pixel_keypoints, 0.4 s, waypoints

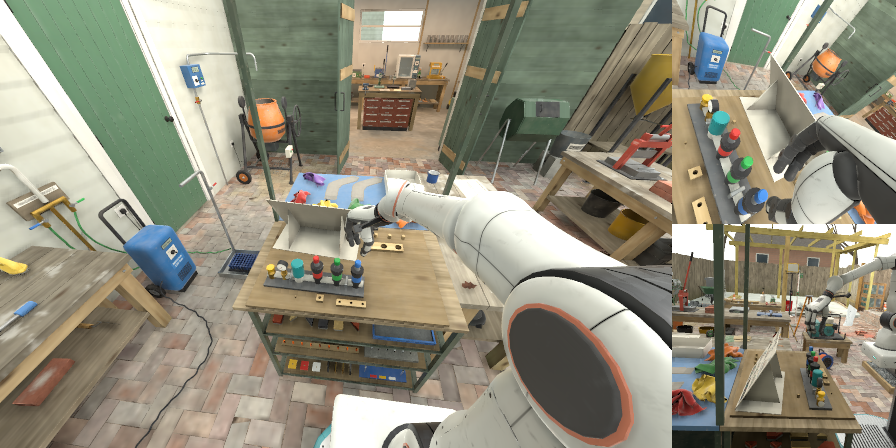R 79 75 762, 1 77 63, -45 -57 69, 34, tips 21 39 176, 33 94 178, 9 94 178, -14 57 94, -30 56 85. Base. Head 6 40. Camera 822, 0 -77 -64

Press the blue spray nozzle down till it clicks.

done
